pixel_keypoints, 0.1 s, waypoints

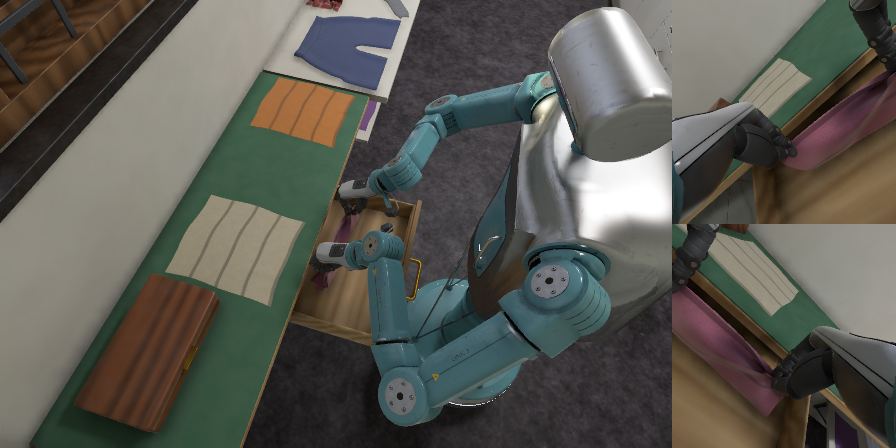R 38 -37 1097, -7 52 85, -96 -28 9, 0, tips 14 36 124, 20 49 125, 4 50 125. L -14 110 1001, -7 52 85, 96 28 -9, 0, tips 11 -51 121, 21 -43 123, 4 -62 124. Base. Camera 1696, 4 -53 -85

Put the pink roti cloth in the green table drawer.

R520445507519485505512482506t503517495i499488495m500497499 L499535507501570506494567506t506486493i498511495m500505498 B500500500
